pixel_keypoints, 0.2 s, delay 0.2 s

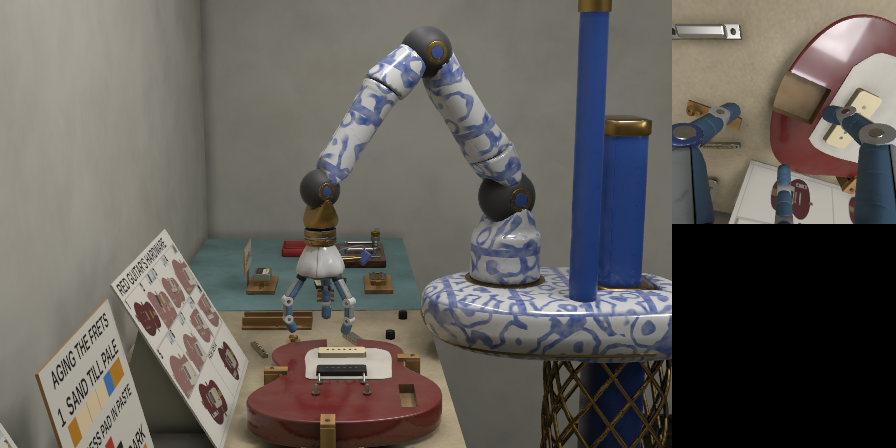R -28 183 1782, 1 98 18, -14 18 -97, 100, tips 0 -62 147, 48 28 147, -49 28 147. Base. Camera 600, -1 -98 -19

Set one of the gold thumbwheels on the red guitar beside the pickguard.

R465544559471623549458641570t500513500i484491492m516491492 B500500500
